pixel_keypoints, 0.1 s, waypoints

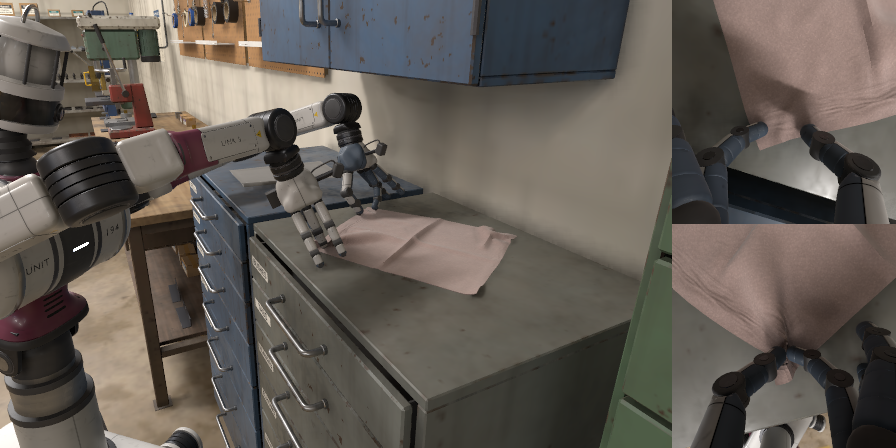R -31 28 955, 36 82 43, 25 36 -90, 0, tips 0 -6 146, 23 78 145, 0 10 148, -23 85 142. L 73 -43 1143, 25 97 6, -74 23 -64, 33, tips 0 26 145, 23 -103 129, 0 -24 146, -23 -100 132. Camera 1489, 0 -93 -36

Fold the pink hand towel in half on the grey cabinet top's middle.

R460444501482517505486525500t500534476i500500500m500452462r500495503 L517401501525477506535473496t500495500i500500500m500504501r500497497
